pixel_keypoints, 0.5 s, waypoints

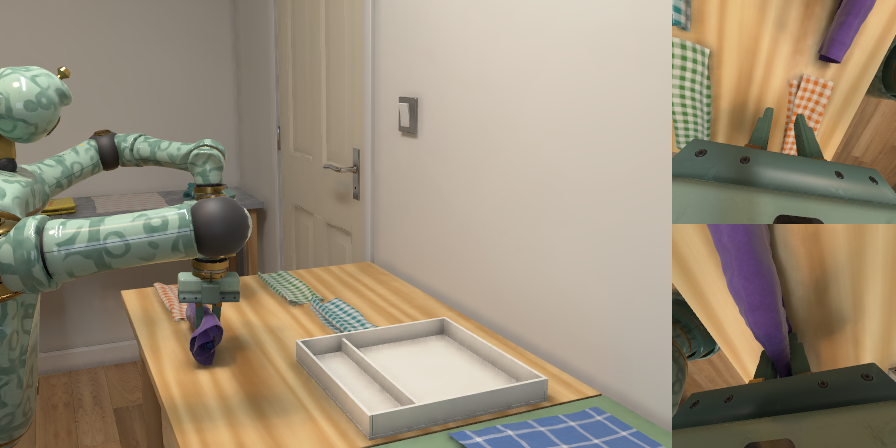R -244 213 1347, -6 98 18, 96 1 27, 16. L -273 67 1578, 4 99 12, -92 8 -39, 30. Base. Camera 521, -1 -98 -21

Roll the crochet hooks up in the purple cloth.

R379558503358647495374650496 L374463500 B500500500
